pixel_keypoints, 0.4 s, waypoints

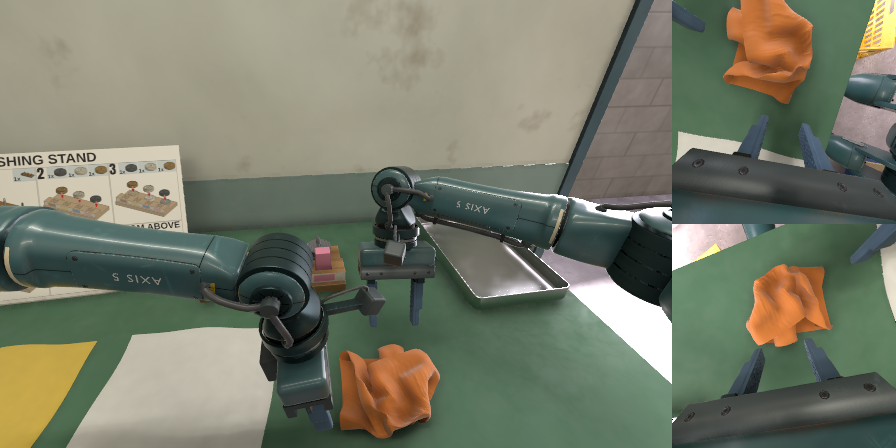R 93 150 496, 2 98 20, -100 2 -2, 56. L -19 220 388, 17 84 52, 11 51 -85, 44. Base. Head -6 31. Camera 467, 0 -85 -52

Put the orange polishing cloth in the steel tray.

R554529512576631516532637507 L474667508496797508492722507 E500500
